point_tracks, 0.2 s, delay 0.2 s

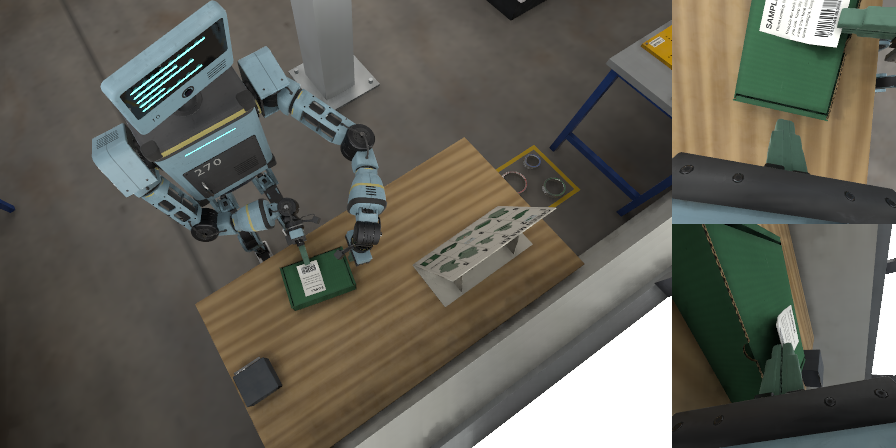R -106 137 1396, 32 95 -3, 4 -4 -100, 0. L 56 118 1343, -18 44 88, -33 -87 36, 0. Base. Camera 1435, -7 -37 -93
0: (295.4, 229.4, 1.399)
1: (305.9, 260.6, 1.406)
2: (305.7, 260.9, 1.386)
10: (359.0, 243.4, 1.237)
11: (350.0, 254.2, 1.347)
12: (352.0, 259.3, 1.339)
base: (0.000, 0.000, 0.000)

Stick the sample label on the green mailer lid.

0: (295.4, 229.4, 1.400)
1: (306.1, 260.5, 1.414)
2: (305.7, 261.1, 1.380)
10: (359.0, 243.4, 1.237)
11: (350.0, 254.2, 1.346)
12: (352.0, 259.3, 1.339)
